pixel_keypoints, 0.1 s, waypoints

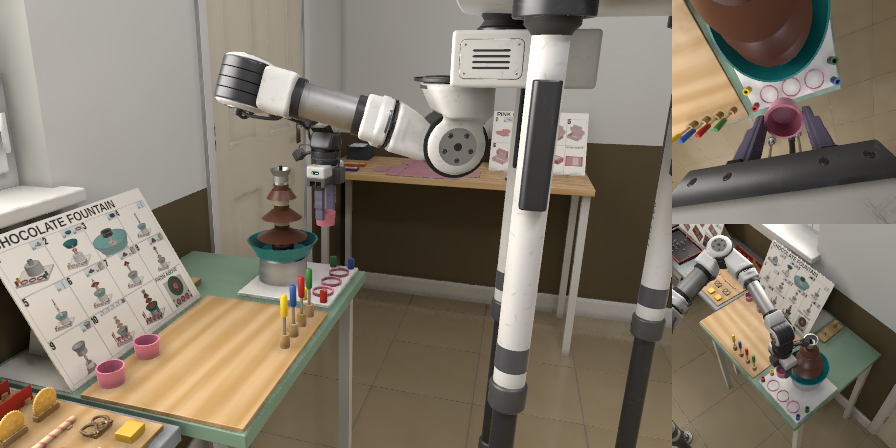R -26 -29 1331, -1 96 29, 41 -26 88, 48. Base. Camera 562, 0 -96 -29

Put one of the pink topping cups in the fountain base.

R494427514488503519498494510 B499500500
